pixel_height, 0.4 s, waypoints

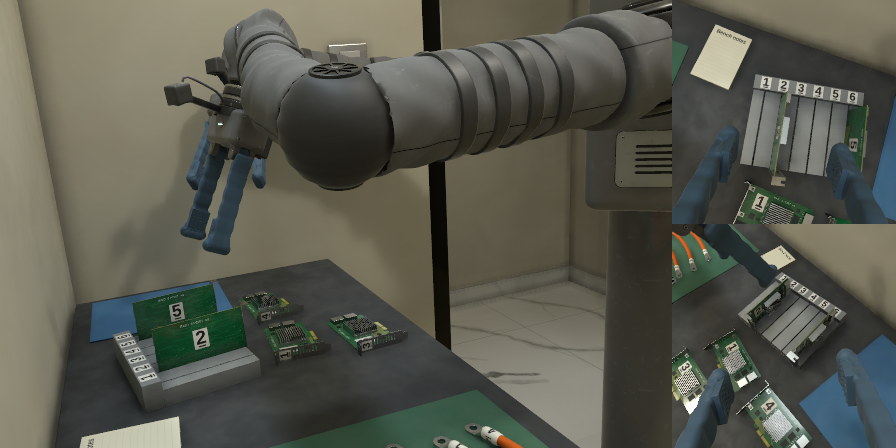R -188 146 962, -13 72 -68, -98 -2 17, 93. L -183 186 757, -37 91 -21, -50 0 87, 80. Camera 376, -2 24 97, 100 8 0

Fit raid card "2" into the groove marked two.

done
